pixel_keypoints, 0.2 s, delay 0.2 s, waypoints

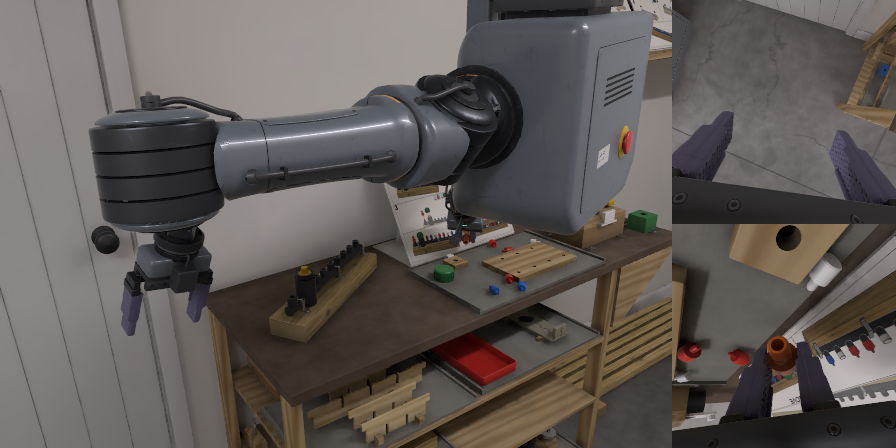R 379 36 1617, 23 49 84, -95 -9 31, 26. L -264 142 852, -29 86 41, 74 -7 67, 94. Base. Camera 692, -5 -93 -36

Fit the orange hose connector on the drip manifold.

R604451428603496433592486433 L342538500 B500500500
